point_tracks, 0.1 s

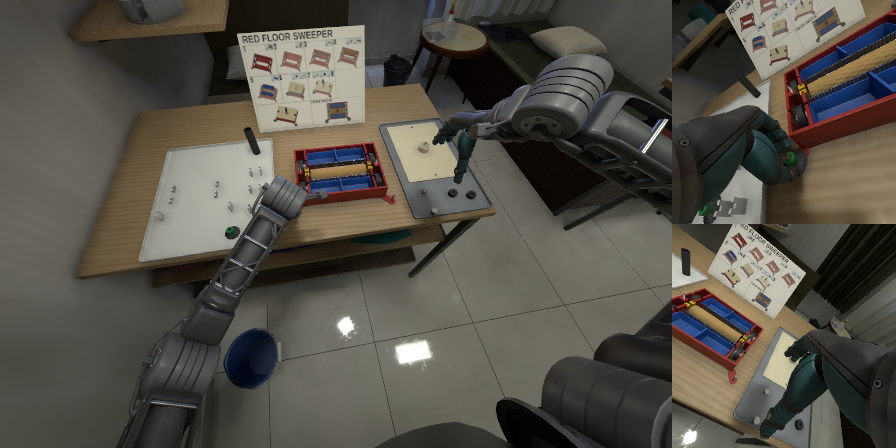R 250 -148 501, 1 48 87, -14 -87 48, 96, tips 15 -12 123, 21 106 124, 4 106 125, -13 107 122. L -133 -50 677, 0 47 88, 40 81 -43, 29, tips 15 -25 125, 24 -69 126, 7 -69 126, -10 -40 65. Base. Head -25 61. Camera 1446, 0 -48 -88
0: (476.2, 106.5, 0.396)
1: (457.3, 176.8, 0.473)
2: (437.7, 139.1, 0.529)
3: (0.015, -0.012, 0.123)
4: (0.021, 0.106, 0.124)
5: (0.004, 0.106, 0.125)
6: (-0.013, 0.107, 0.122)
10: (282.8, 181.1, 0.571)
11: (293.7, 212.7, 0.667)
12: (288.6, 200.2, 0.688)
13: (0.015, -0.025, 0.125)
14: (0.024, -0.069, 0.126)
15: (0.007, -0.069, 0.126)
16: (-0.010, -0.040, 0.065)
base: (0.000, 0.000, 0.000)
head: (-0.434, 1.071)

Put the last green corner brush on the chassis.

0: (475.9, 106.3, 0.396)
1: (457.0, 176.6, 0.473)
2: (437.5, 139.0, 0.529)
10: (273.7, 177.7, 0.538)
11: (286.5, 211.4, 0.634)
12: (281.5, 198.3, 0.655)
13: (0.015, -0.024, 0.125)
16: (-0.010, -0.040, 0.066)
head: (-0.432, 1.071)
